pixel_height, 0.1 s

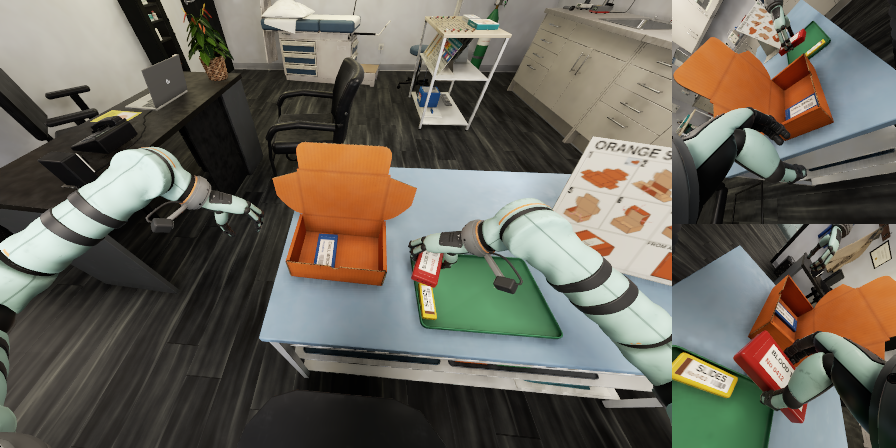R 204 442 264, 6 99 13, -91 1 42, 47, tips 13 10 105, 18 69 106, 3 69 105. L -217 400 324, 0 100 0, -95 0 -32, 42, tips 13 -12 105, 18 -66 105, 4 -67 105. Base. Head 4 40. Camera 541, -1 76 65, 100 1 0

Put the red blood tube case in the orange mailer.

R406251107500489500485t501519497i500489499m500490498 L243229141500500500501t500500500i500500500m500500500 E500500
